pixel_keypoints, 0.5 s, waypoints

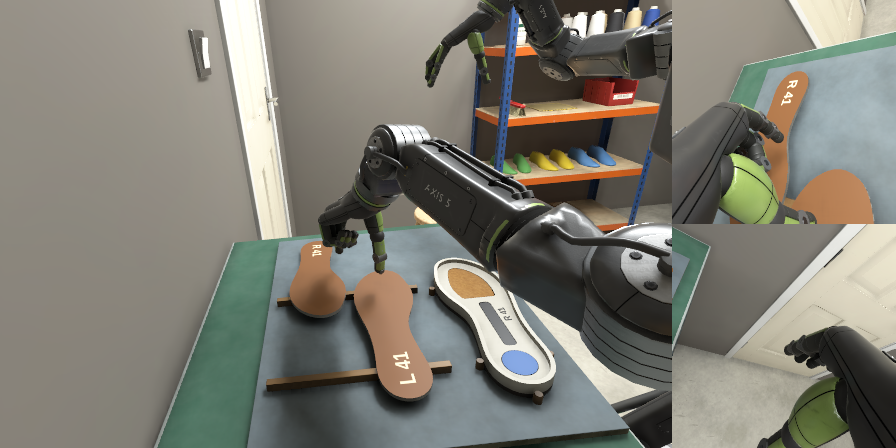R 272 -320 869, 8 90 42, -96 -5 29, 96, tips 15 -12 123, 21 106 124, 4 106 125, -13 107 122, -28 104 102. L 36 52 645, 9 89 44, 67 27 -69, 52, tips 15 -1 125, 15 -93 125, 6 -43 74, -10 -41 66, -21 -39 60. Base. Camera 394, -8 -90 -42

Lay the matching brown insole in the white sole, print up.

R623194501648282500593287500 L485448522514550543470544497t500501500i500500500m500500500r500500500l500500500 B500500500
